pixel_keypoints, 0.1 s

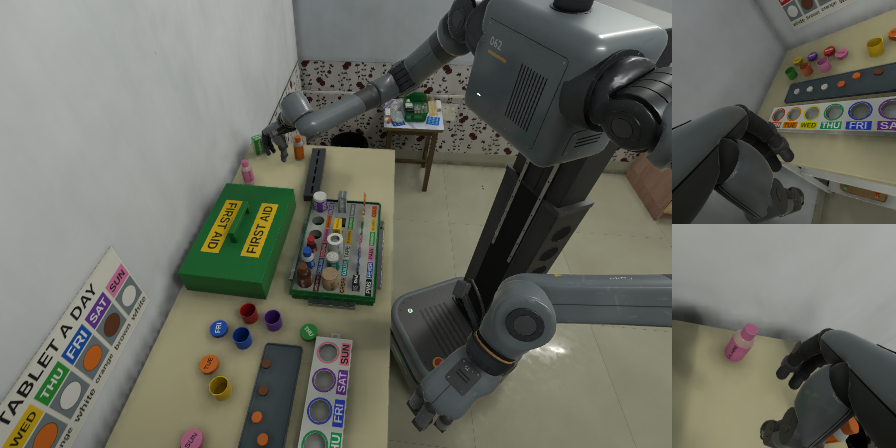R -192 -227 1214, 3 70 72, -74 -47 49, 47, tips 17 15 123, 26 79 124, 6 78 124, -13 40 66. L 157 288 602, 2 68 73, 80 -45 39, 29, tips 17 -24 124, 26 -70 125, 6 -69 125, -13 -40 66. Base. Camera 833, -2 -69 -73

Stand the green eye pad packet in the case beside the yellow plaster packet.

R428335527438388527429378524t500500500i500500500m500500500r500501500 L610722500605752498586778502t500500500i500500500r500500500 B500500500
